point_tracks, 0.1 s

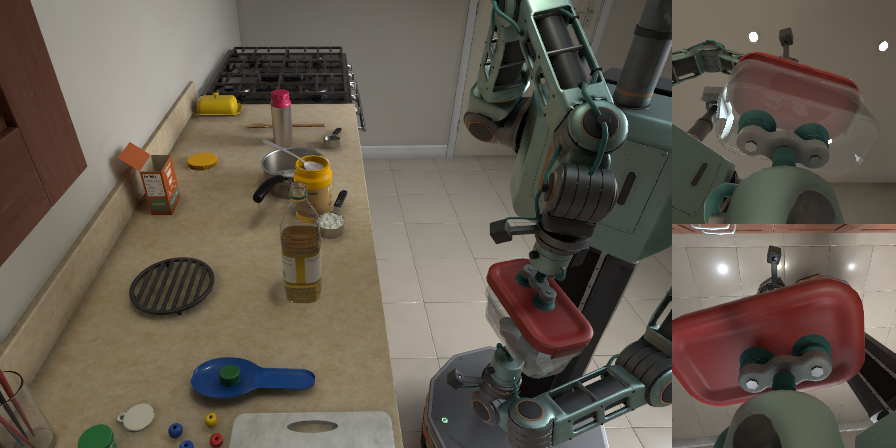R 308 104 724, -3 76 65, -25 -63 73, 0. L 302 185 778, -1 -80 -59, 25 57 -78, 0. Camera 719, 0 -82 -58
0: (559.9, 232.3, 0.646)
1: (537.1, 294.9, 0.717)
2: (529.8, 285.4, 0.731)
10: (501.0, 377.8, 0.850)
11: (519.2, 338.6, 0.771)
12: (512.6, 329.5, 0.786)

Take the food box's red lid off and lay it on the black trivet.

0: (546.5, 224.5, 0.641)
1: (524.4, 288.9, 0.711)
2: (517.4, 279.4, 0.725)
10: (501.1, 377.5, 0.850)
11: (519.2, 338.3, 0.771)
12: (512.6, 329.2, 0.786)
